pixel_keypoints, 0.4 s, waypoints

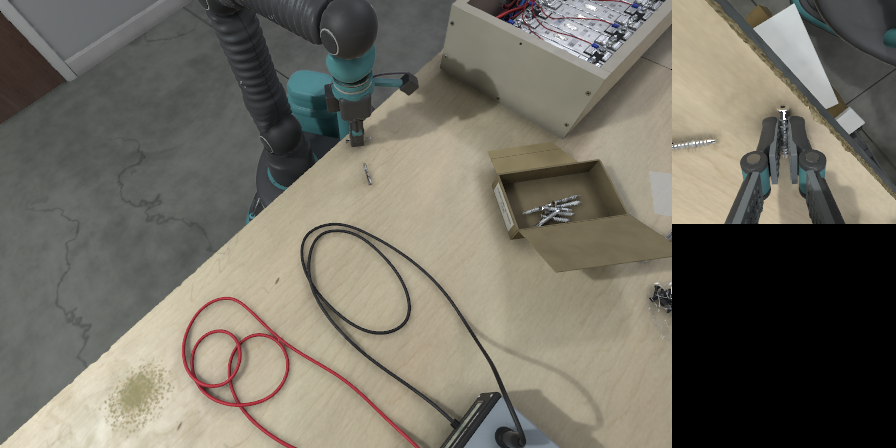R 40 -169 721, 10 43 90, -10 -89 44, 5. Camera 592, -10 -43 -90

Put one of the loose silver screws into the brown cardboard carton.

R564266371560363382556353382
